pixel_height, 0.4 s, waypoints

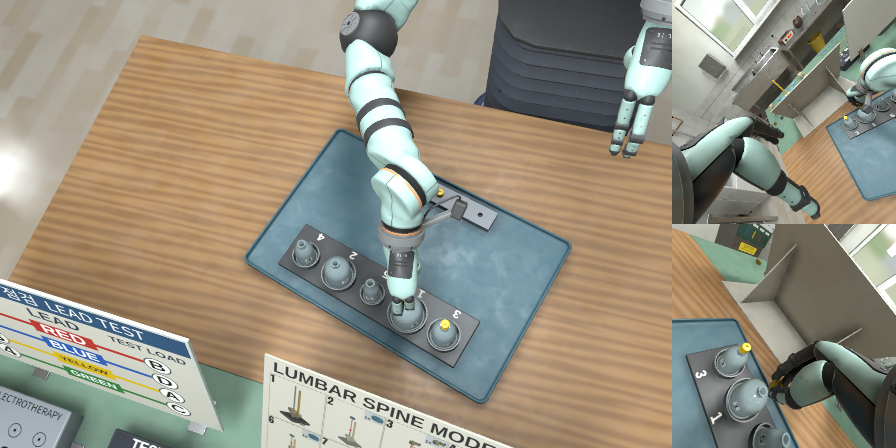R 0 989 330, 0 100 1, -18 1 -98, 6, tips 13 31 104, 20 49 106, 5 49 105. L 261 688 442, 0 100 0, 27 0 96, 81, tips 13 10 103, 18 -89 104, 3 -90 105. Camera 1103, -10 90 42, 99 11 0

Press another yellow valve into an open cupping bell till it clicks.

R405296112499500500494t502513495i498492497m500493497 L624111415
